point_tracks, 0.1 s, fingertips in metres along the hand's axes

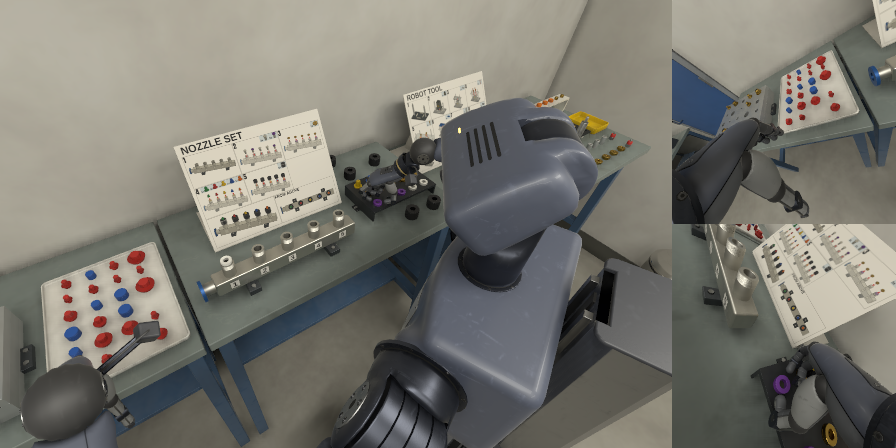R 129 -65 1097, -1 71 70, -97 -18 17, 22, tips 17 21 106, 17 73 107, 6 44 74, -10 40 66, -21 39 59. L -366 276 561, -1 71 70, 83 40 -40, 96, tips 15 12 123, 21 -106 124, 4 -106 125, -13 -107 122, -28 -104 102. Base. Camera 761, 1 -71 -70
0: (380.5, 170.3, 1.013)
1: (383.3, 203.1, 1.094)
2: (369.9, 200.8, 1.101)
3 thumb: (0.017, 0.021, 0.106)
4 index: (0.017, 0.073, 0.107)
5 middle: (0.006, 0.044, 0.074)
6 ring: (-0.010, 0.040, 0.066)
7 little: (-0.021, 0.039, 0.059)
10: (65.0, 363.9, 0.477)
11: (126.5, 419.3, 0.538)
12: (84.7, 376.1, 0.584)
13 thumb: (0.015, 0.012, 0.123)
14 index: (0.021, -0.106, 0.124)
15 middle: (0.004, -0.106, 0.125)
16 ring: (-0.013, -0.107, 0.122)
17 little: (-0.028, -0.104, 0.102)
base: (0.000, 0.000, 0.000)

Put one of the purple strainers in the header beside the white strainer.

0: (380.3, 172.0, 1.018)
1: (383.2, 204.5, 1.098)
2: (369.7, 202.2, 1.105)
3 thumb: (0.017, 0.022, 0.107)
6 ring: (-0.010, 0.040, 0.065)
